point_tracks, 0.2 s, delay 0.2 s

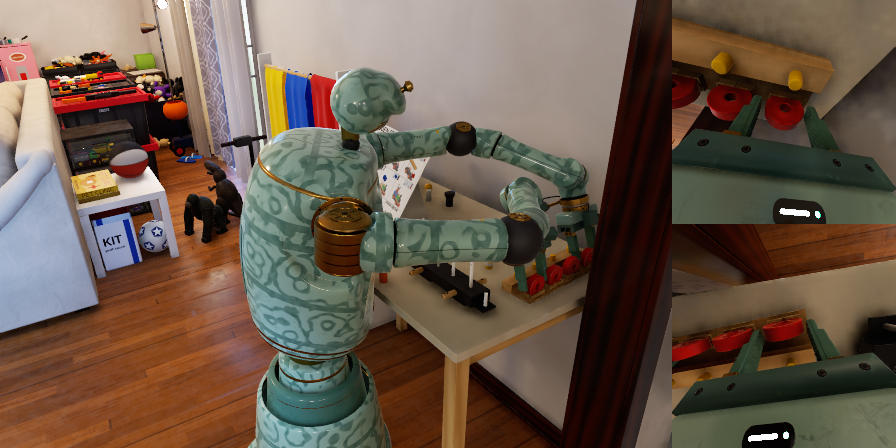R 471 136 1218, 21 96 21, -83 28 -47, 60. L 644 77 1317, 25 96 13, 83 -28 47, 60. Base. Camera 711, -6 -90 -43
0: (524.9, 232.1, 1.194)
1: (542.3, 274.3, 1.237)
2: (520.4, 285.6, 1.199)
10: (575.0, 208.0, 1.301)
11: (592.9, 247.9, 1.336)
12: (574.2, 257.5, 1.298)
base: (0.000, 0.000, 0.000)

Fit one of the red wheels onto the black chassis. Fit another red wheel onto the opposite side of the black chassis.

0: (525.3, 234.9, 1.195)
1: (542.7, 276.8, 1.239)
2: (520.9, 288.2, 1.201)
10: (575.7, 210.4, 1.302)
11: (593.5, 250.2, 1.336)
12: (574.9, 259.8, 1.299)
